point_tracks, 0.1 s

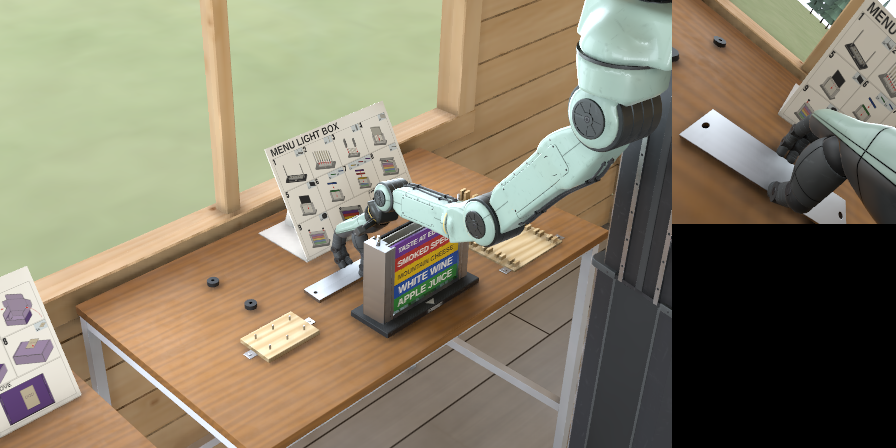R 44 103 2372, 5 88 48, -67 -32 67, 40, tips 19 27 148, 30 86 149, 8 86 149, -13 51 69. Base. Camera 1344, -1 -85 -52
0: (351.0, 222.1, 2.314)
1: (361.4, 269.2, 2.352)
2: (344.8, 260.7, 2.391)
3: (0.019, 0.027, 0.148)
4: (0.030, 0.086, 0.149)
5: (0.008, 0.086, 0.149)
6: (-0.013, 0.051, 0.069)
base: (0.000, 0.000, 0.000)

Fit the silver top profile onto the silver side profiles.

0: (351.0, 217.8, 2.308)
1: (359.2, 264.0, 2.351)
2: (346.7, 257.5, 2.380)
3: (0.023, 0.061, 0.138)
4: (0.029, 0.070, 0.146)
5: (0.008, 0.069, 0.145)
